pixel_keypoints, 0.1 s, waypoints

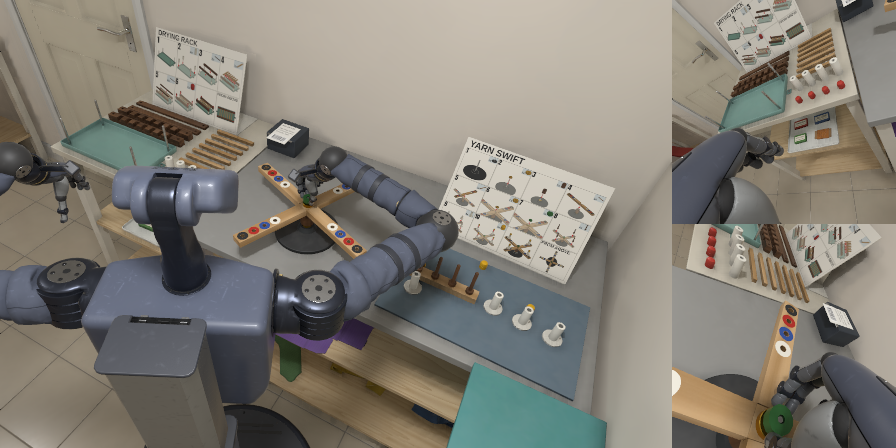R -81 -77 1330, -6 72 69, -49 -63 61, 23, tips 14 28 124, 24 66 125, 6 66 125, -10 42 58, -22 41 52. L -630 -55 1102, -7 72 69, -1 69 -72, 96, tips 15 12 123, 21 -106 124, 4 -106 125, -13 -107 122, -28 -104 102. Base. Camera 1009, 7 -72 -69

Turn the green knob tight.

R472409500470463503473455498t502510497i499495499m499495499r500501499l500500499 L222404500 B500500500
